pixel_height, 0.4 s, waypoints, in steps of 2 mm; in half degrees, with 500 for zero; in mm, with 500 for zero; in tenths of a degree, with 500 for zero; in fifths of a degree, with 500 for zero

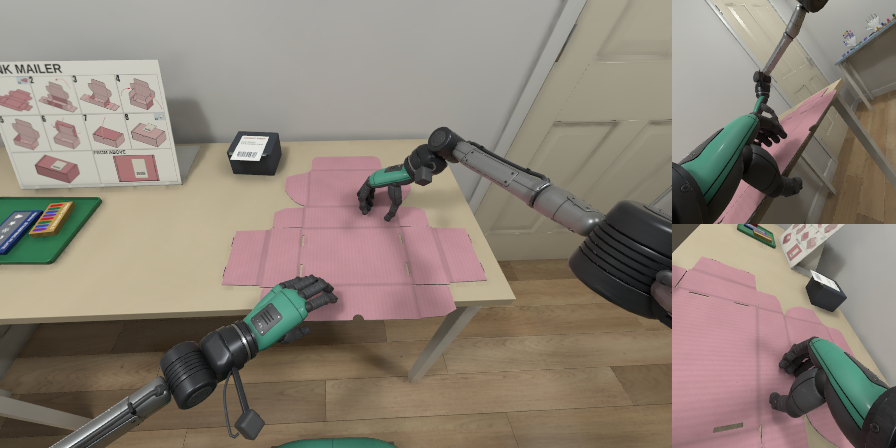R 101 492 483, -9 98 -15, -89 -1 45, 39, tips 15 19 124, 21 74 125, 4 72 124, -12 73 121, -27 77 109. L -32 501 229, 46 79 42, -59 62 -52, 65, tips 15 -7 124, 21 -86 126, 4 -87 125, -12 -87 122, -28 -89 109. Base. Head -2 41. Camera 1290, 0 74 67, 100 0 0

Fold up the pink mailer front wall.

R376215393499500499502t500500500i500500500m499503502r499503501l500501500 L321290416499500500501t500500500i500500500m500500500r500500500 B500500500 E499500
